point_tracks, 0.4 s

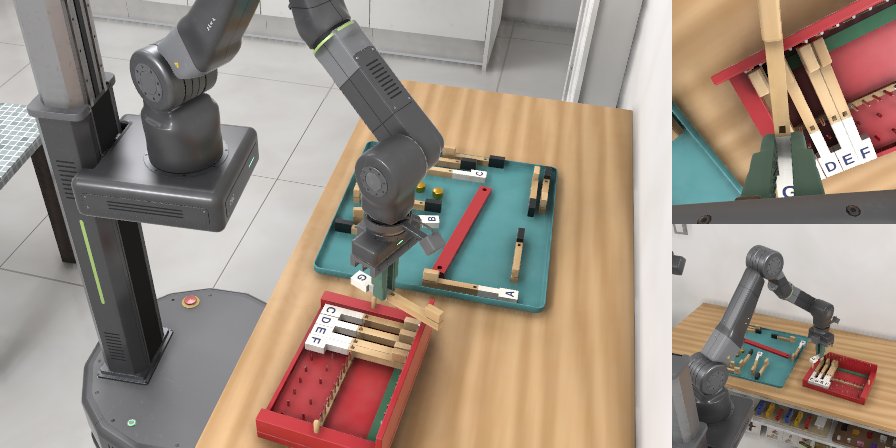R 75 99 1221, 1 77 63, -66 48 -58, 11. Base. Camera 965, -1 -78 -63
0: (385.9, 227.2, 1.145)
1: (389.5, 281.5, 1.230)
2: (377.1, 292.1, 1.212)
base: (0.000, 0.000, 0.000)

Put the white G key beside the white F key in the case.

0: (342.7, 258.0, 1.102)
1: (345.5, 313.4, 1.185)
2: (340.3, 322.4, 1.171)
